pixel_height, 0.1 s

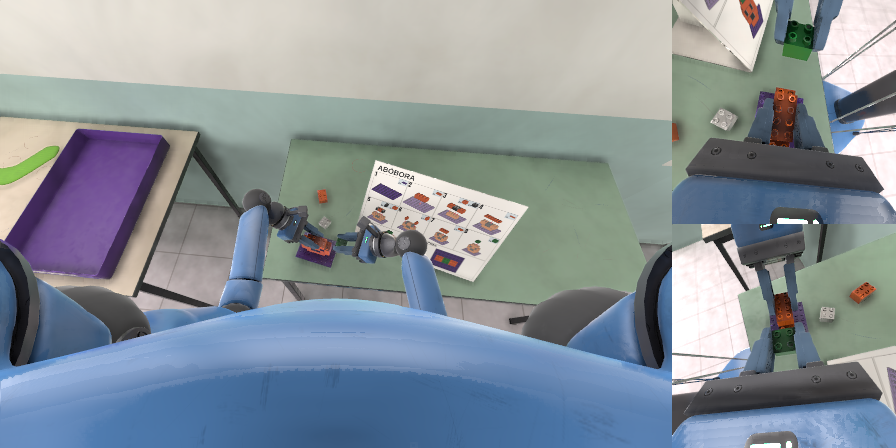R 15 755 278, -75 61 25, 31 0 95, 31. L -62 797 305, 67 71 -22, -31 0 -95, 31. Base. Camera 891, 0 91 41, 100 0 0

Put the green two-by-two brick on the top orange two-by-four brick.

R340242136500500500469 L316241084500500501469 B500500500
